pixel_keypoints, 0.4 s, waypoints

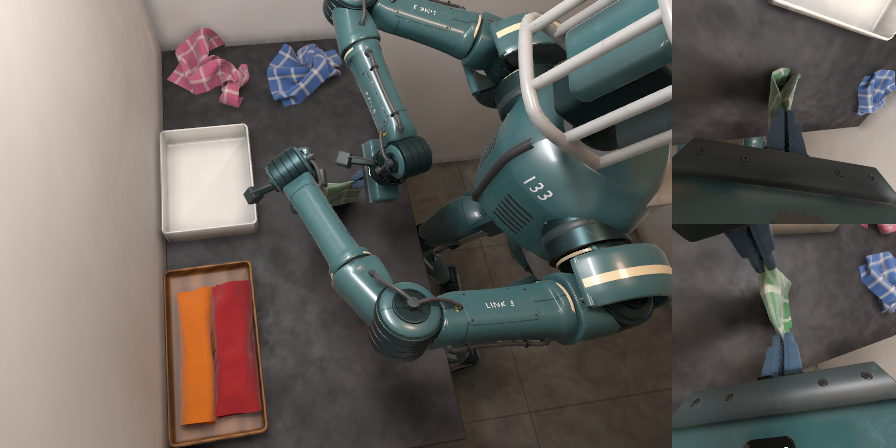R 46 -85 1042, -35 11 93, -13 -99 7, 4. L -53 -72 1028, 9 6 99, -12 -99 7, 2. Camera 1063, 6 -42 -91

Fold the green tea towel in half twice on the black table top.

R549435502523459502522446501 L464450501473456501474468501
